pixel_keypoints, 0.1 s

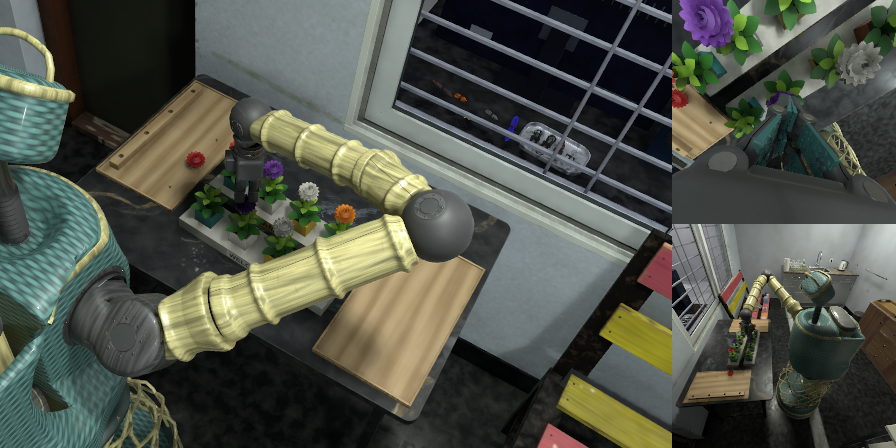R -199 -65 1606, -14 61 78, 14 79 -60, 0. Base. Camera 1428, 15 -62 -77

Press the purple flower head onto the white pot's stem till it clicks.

R414407508410455508410469506 B500500500
